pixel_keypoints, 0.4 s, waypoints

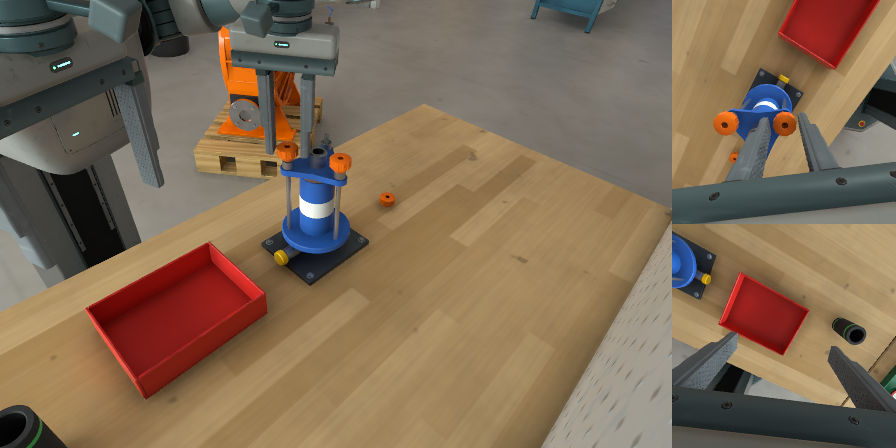R -237 -14 424, -5 75 66, -42 59 -69, 128. L -70 -115 617, -6 75 66, -99 -12 5, 39. Camera 541, 5 -75 -66

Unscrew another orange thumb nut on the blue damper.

R219310500319423500199547500 L449261501445382500458384503
